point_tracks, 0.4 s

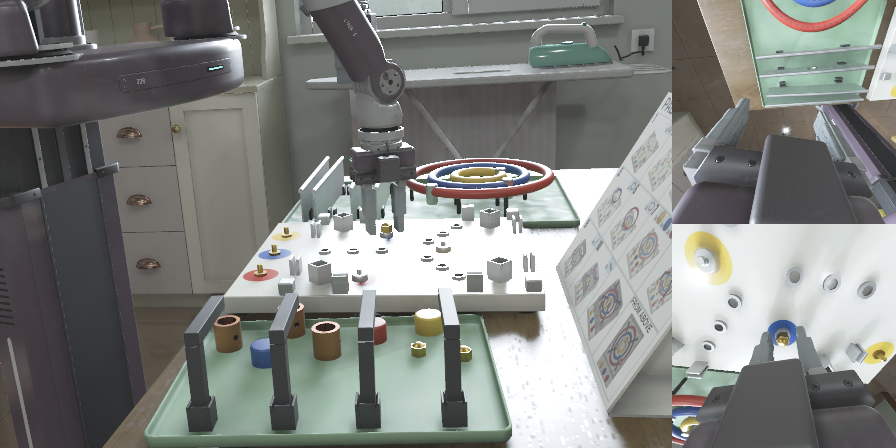R 77 1 1170, 6 96 28, -98 12 -18, 35. L 37 -298 1481, 7 96 28, -41 28 -87, 94. Base. Camera 383, -7 -96 -28
0: (380.5, 148.1, 1.137)
1: (400.6, 221.4, 1.175)
2: (367.0, 225.4, 1.166)
10: (350.2, 10.7, 1.448)
11: (342.3, 76.4, 1.432)
12: (364.6, 70.4, 1.531)
base: (0.000, 0.000, 0.000)

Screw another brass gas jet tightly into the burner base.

0: (381.5, 143.4, 1.134)
1: (401.9, 217.0, 1.172)
2: (368.4, 221.2, 1.162)
10: (351.2, 11.0, 1.448)
11: (343.2, 76.7, 1.432)
12: (365.5, 70.6, 1.531)
